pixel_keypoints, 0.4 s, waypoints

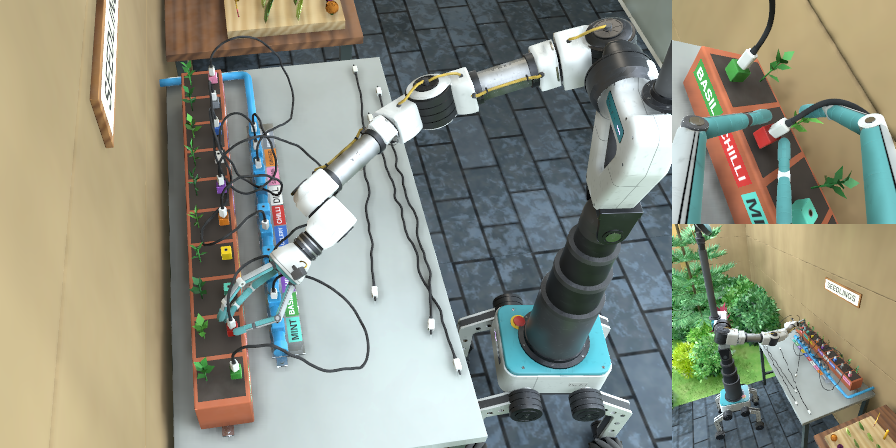R -214 197 1565, -72 69 -5, -69 -70 19, 38, tips 0 -23 200, 26 12 200, -20 12 200. Base. Camera 2294, 0 -62 -78

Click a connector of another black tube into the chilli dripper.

R440576499406655495388622504t500500499i501501500m500500500 B500500500
